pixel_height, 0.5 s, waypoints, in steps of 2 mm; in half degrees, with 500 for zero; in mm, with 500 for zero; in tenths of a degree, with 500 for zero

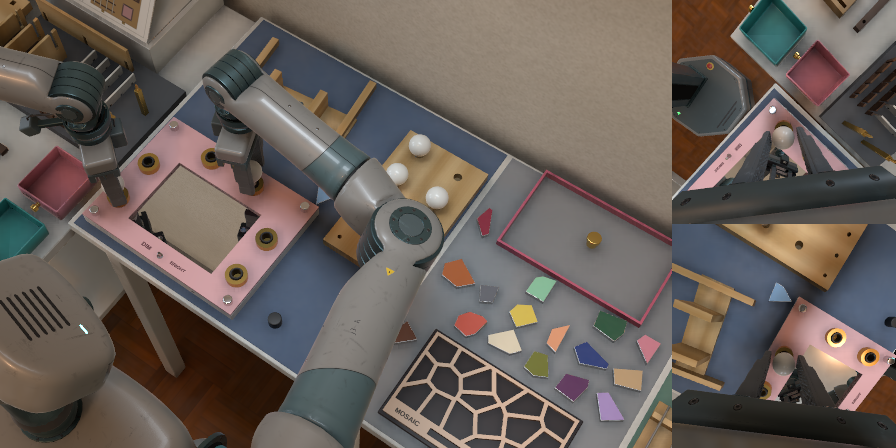R -162 1376 829, 1 100 0, -24 0 -97, 47. L -389 1376 809, 0 100 -1, -29 1 96, 47. Base. Camera 2226, -1 88 47, 100 2 0

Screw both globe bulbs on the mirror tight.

R250172426499365501500 L113184425500384500500 B500500500
